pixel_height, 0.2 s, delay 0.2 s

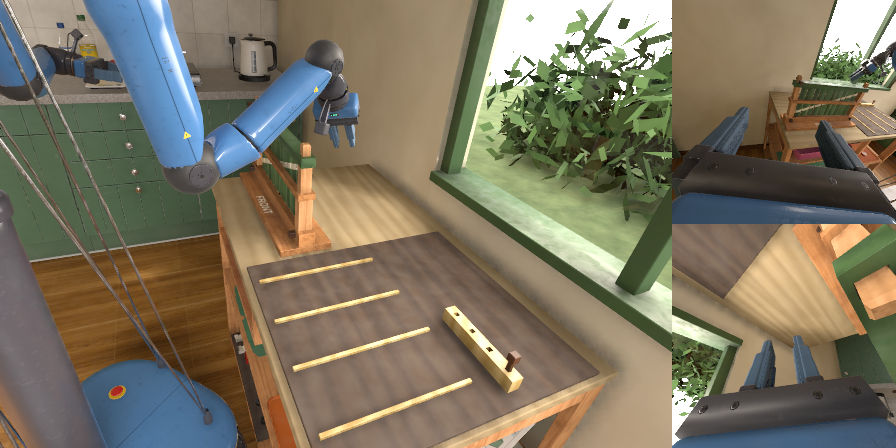R 42 306 901, 25 85 47, -97 18 18, 28. L -646 270 1278, 98 14 10, 11 0 -99, 94. Base. Camera 589, 4 52 86, 100 -7 0

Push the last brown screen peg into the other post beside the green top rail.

R372160260506523500500 L123073319 B500500500
